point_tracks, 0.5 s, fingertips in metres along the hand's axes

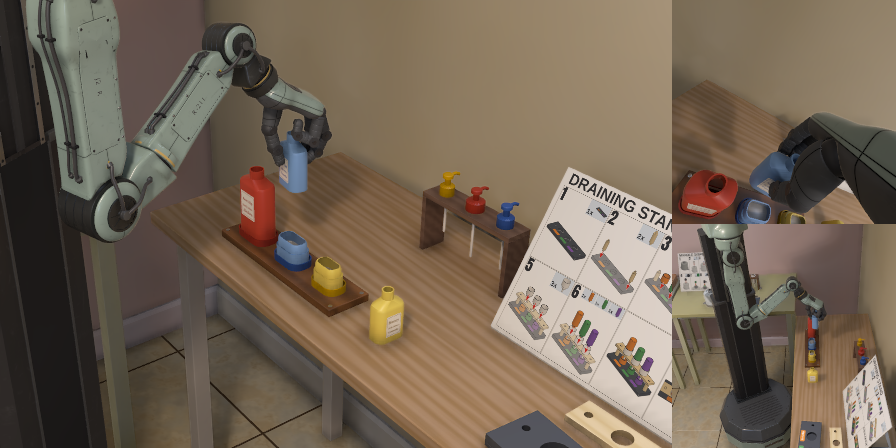R -76 -126 1795, -2 87 49, 90 -20 38, 30, tips 19 29 148, 31 78 150, 9 79 149, -13 51 67. Base. Camera 983, 2 -87 -49
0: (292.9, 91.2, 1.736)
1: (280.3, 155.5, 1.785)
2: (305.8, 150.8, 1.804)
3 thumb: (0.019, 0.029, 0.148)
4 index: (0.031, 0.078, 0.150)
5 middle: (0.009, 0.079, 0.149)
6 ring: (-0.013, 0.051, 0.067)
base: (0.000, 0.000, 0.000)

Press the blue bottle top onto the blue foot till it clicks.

0: (291.9, 133.8, 1.728)
1: (283.9, 197.5, 1.777)
2: (300.4, 192.1, 1.796)
3 thumb: (0.025, 0.070, 0.132)
4 index: (0.028, 0.055, 0.142)
5 middle: (0.007, 0.061, 0.141)
6 ring: (-0.013, 0.051, 0.068)
